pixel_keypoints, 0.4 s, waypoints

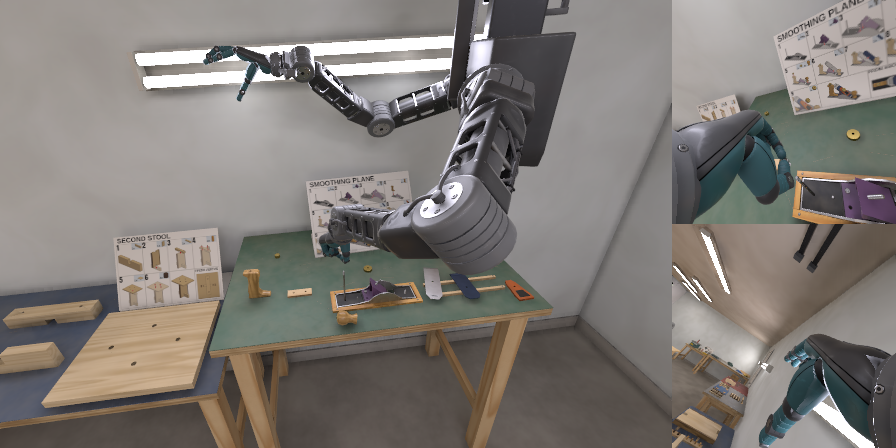R -311 -402 849, -78 59 20, -61 -66 -44, 96, tips 15 -12 123, 21 106 124, 4 106 125, -13 107 122. L 12 108 907, 16 83 54, 59 36 -73, 0, tips 18 -35 106, 19 -54 108, 7 -43 68, -10 -41 61. Base. Camera 680, -5 -88 -47

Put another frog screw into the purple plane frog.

R419238500t500500500i500500500m500500500r500500500 L515490488519547478517541481t500499500i500500500m500500500r500500501 B500500500
